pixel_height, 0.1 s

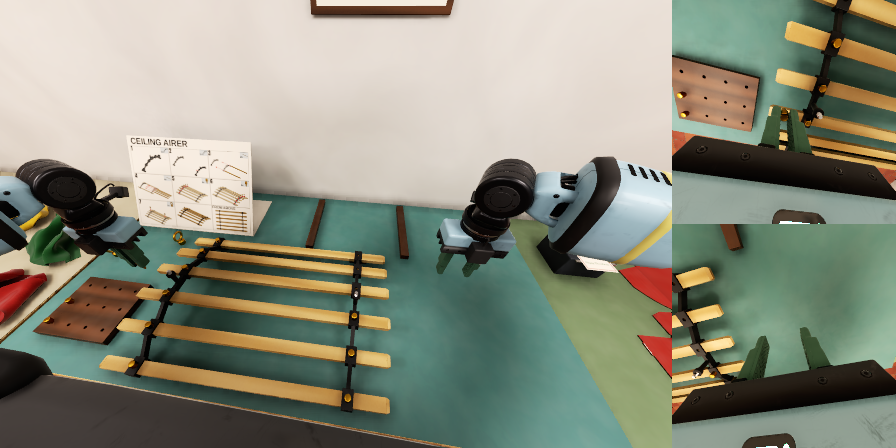R 254 404 280, 0 100 0, 99 0 -13, 44. L -452 415 309, 1 100 0, 99 -1 -11, 11. Base. Head 8 44. Camera 561, 0 69 72, 100 0 0

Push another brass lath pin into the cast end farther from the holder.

R453268158500500500500 L156257159500500500489 B500500500 E501500
